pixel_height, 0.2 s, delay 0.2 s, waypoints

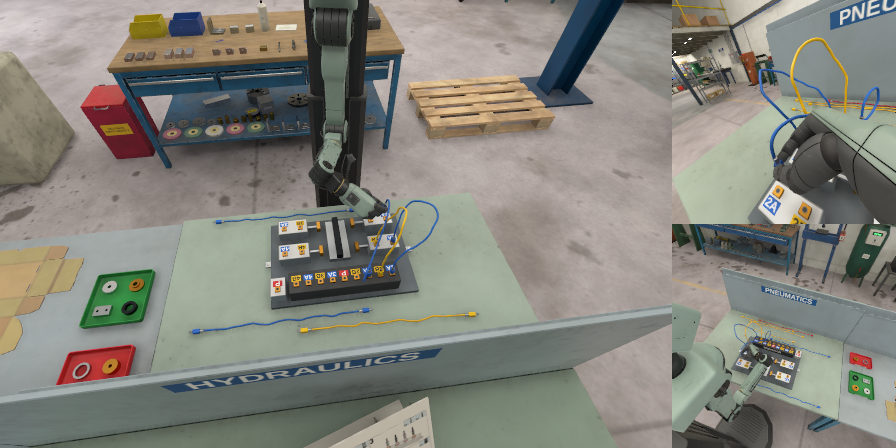R 163 872 766, 67 67 32, 43 0 -91, 0, tips 19 44 147, 22 70 150, 8 54 75, -14 51 68. Base. Camera 1033, -1 79 62, 100 1 0

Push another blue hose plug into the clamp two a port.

R385210121505497489500t505534483i507463481m500500499r500500500 B500500500
